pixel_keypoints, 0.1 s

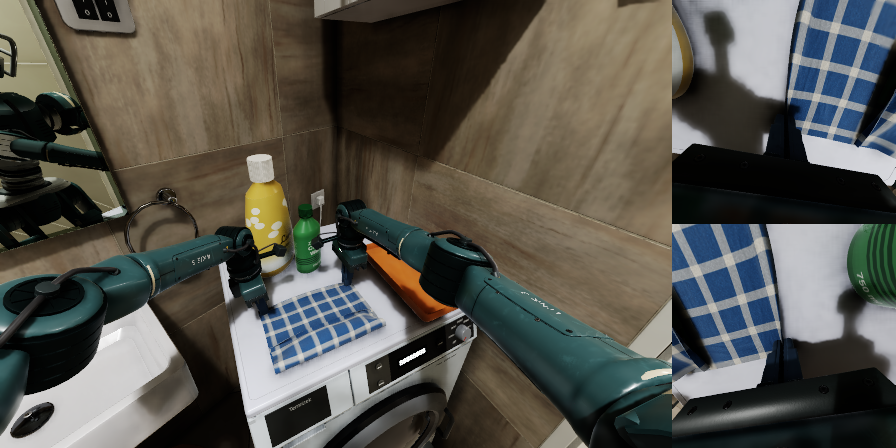R 30 156 738, -4 87 49, -43 -46 78, 3. L -178 206 651, 13 82 56, 43 46 -78, 3. Base. Camera 1371, 0 -86 -50

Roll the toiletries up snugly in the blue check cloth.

R513522486514583481508572491 L410564483428624480425612489 B500500500
